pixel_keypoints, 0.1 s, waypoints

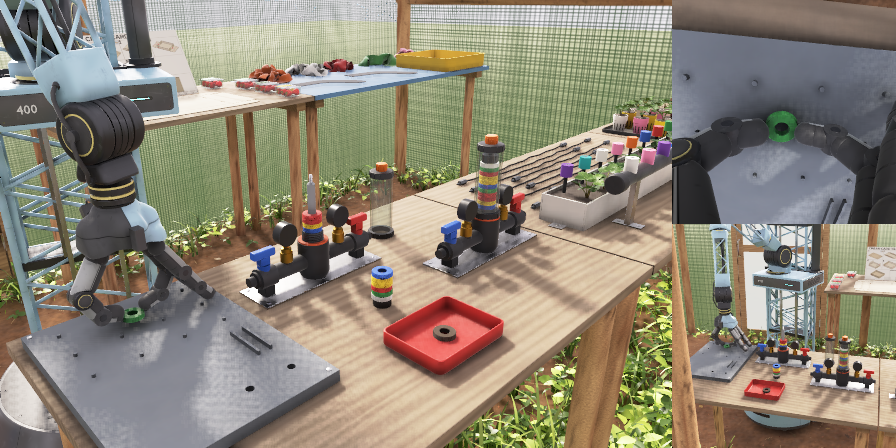R -303 131 868, 2 93 38, 71 -28 65, 23, tips 0 -27 158, 30 112 167, 0 20 160, -30 111 168. Camera 459, -2 -93 -37

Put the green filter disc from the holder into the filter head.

R289464488293584492309573485t500508497i500499500m500488495r500501500
